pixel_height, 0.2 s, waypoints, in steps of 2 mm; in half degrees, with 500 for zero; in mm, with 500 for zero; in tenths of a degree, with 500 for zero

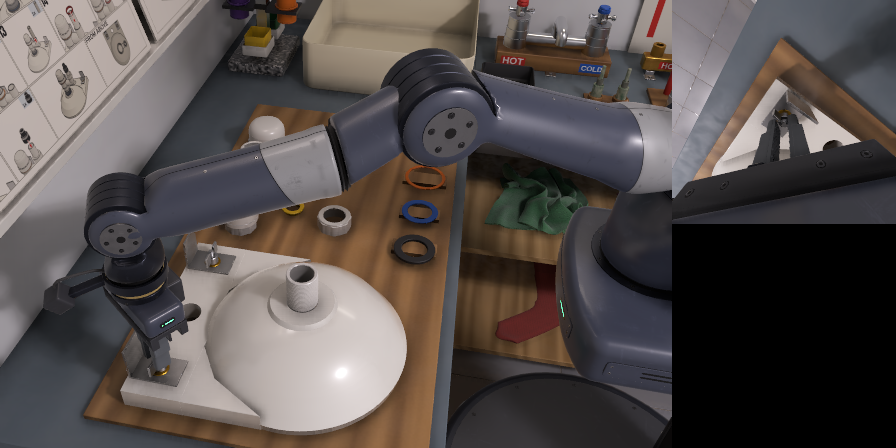R -211 661 521, 0 100 0, -67 0 74, 14. Base. Camera 1494, 1 65 76, 100 -2 0

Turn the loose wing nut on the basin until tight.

R156352417500605501497 B500500500
